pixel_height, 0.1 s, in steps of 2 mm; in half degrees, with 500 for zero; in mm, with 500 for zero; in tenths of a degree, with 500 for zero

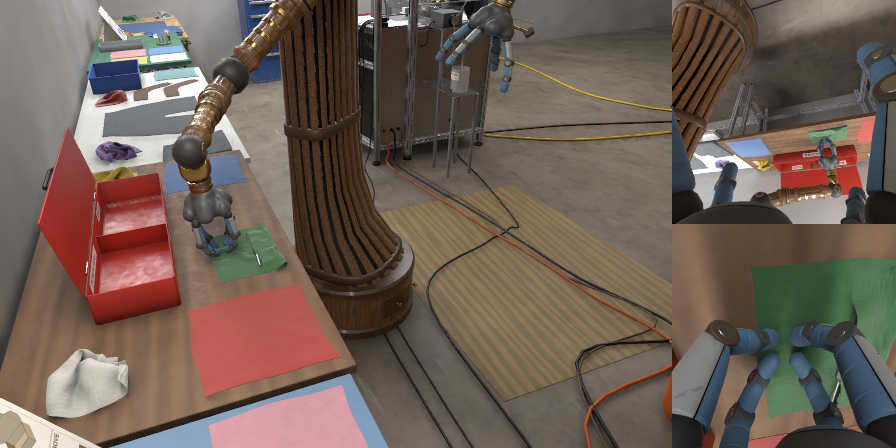R -337 730 1138, 11 99 4, 90 -8 -43, 25, tips 0 -22 177, 23 0 178, 0 23 178, -22 1 178. L 374 358 1445, -34 94 -1, 69 25 -68, 195, tips 0 110 179, 146 0 157, 0 -110 179, -146 0 157. Base. Camera 1599, -2 51 86, 100 3 0

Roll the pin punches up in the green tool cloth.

R219247433500500501475t500515491i474500484m500474484r525499485 L470070620t500500500i500500501
